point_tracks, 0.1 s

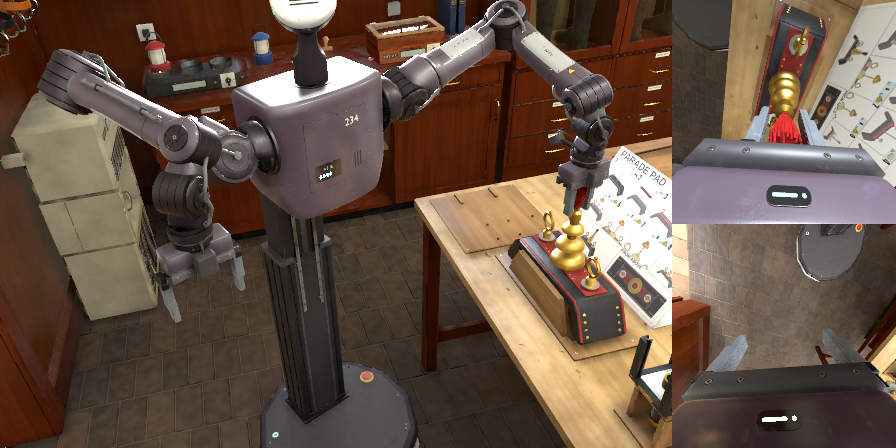R -217 125 1000, 7 82 57, 81 -38 45, 110. L 564 -39 1378, 7 82 57, 90 -30 32, 41. Base. Camera 1061, -7 -82 -57
0: (192.3, 239.7, 0.932)
1: (171.6, 313.7, 0.971)
2: (240.7, 280.1, 1.030)
10: (584.4, 161.2, 1.310)
11: (585.8, 202.5, 1.388)
12: (565.6, 210.1, 1.368)
base: (0.000, 0.000, 0.000)

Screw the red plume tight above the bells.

0: (192.3, 239.6, 0.932)
1: (171.6, 313.6, 0.971)
2: (240.7, 280.0, 1.030)
10: (584.2, 160.9, 1.311)
11: (579.1, 204.6, 1.382)
12: (572.1, 207.3, 1.375)
